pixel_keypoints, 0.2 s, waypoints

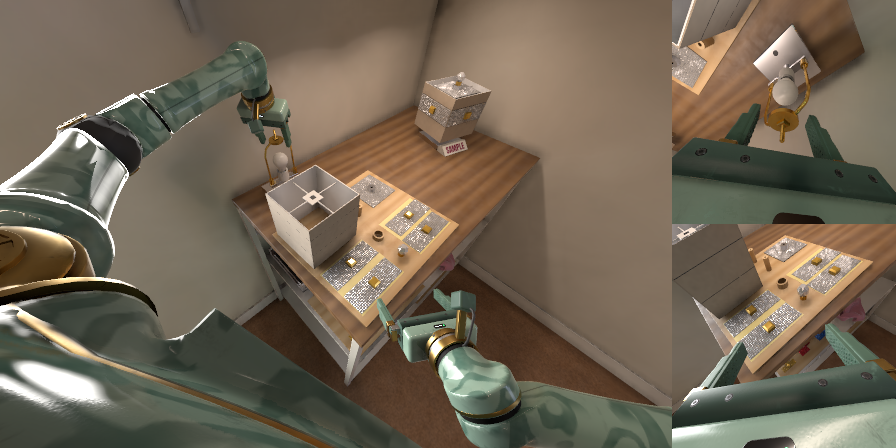R 148 153 485, -14 -26 96, 99 -13 11, 110. L -168 -231 673, 4 39 92, -98 -16 11, 64. Base. Camera 571, 0 -63 -77

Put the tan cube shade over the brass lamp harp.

R606679500 L422302451423360459452366459 B500500500
